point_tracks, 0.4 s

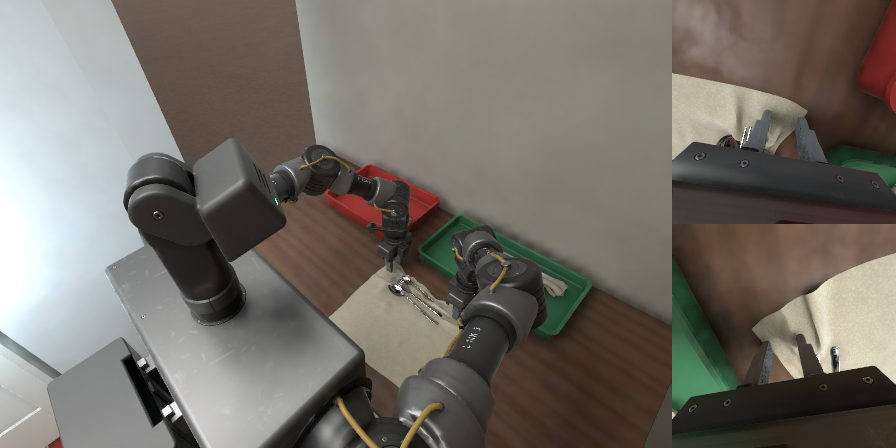R 359 250 1024, 9 72 68, -73 51 -45, 34. L 191 133 1169, 9 72 68, 73 -52 44, 34. Base. Camera 1755, -9 -72 -68
0: (466.6, 284.7, 0.941)
1: (464.9, 304.1, 1.036)
2: (454.2, 315.8, 1.011)
10: (393.9, 238.1, 1.087)
11: (398.6, 258.8, 1.181)
12: (387.7, 268.2, 1.157)
base: (0.000, 0.000, 0.000)

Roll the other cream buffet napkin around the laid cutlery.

0: (466.3, 285.6, 0.944)
1: (464.7, 304.9, 1.039)
2: (454.0, 316.6, 1.014)
10: (393.9, 239.2, 1.089)
11: (398.6, 259.7, 1.183)
12: (387.7, 269.1, 1.159)
